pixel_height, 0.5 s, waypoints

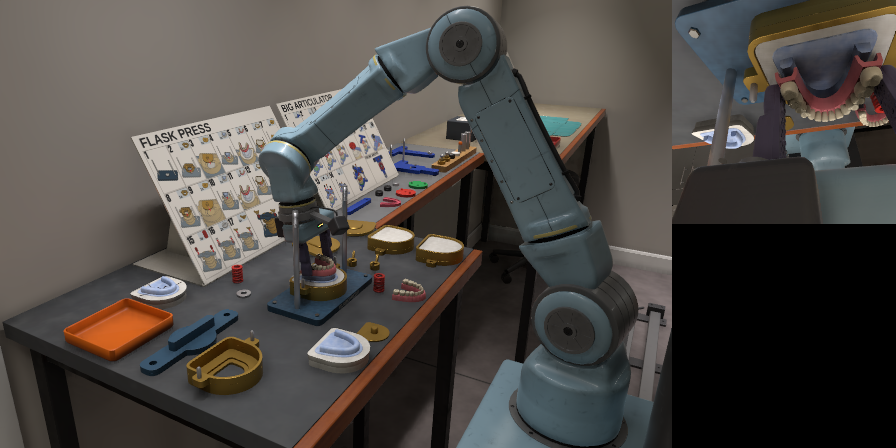R -47 419 900, 15 98 -9, 51 0 86, 58. Camera 483, 0 35 94, 100 0 0

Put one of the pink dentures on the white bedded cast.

R308273051500500499491
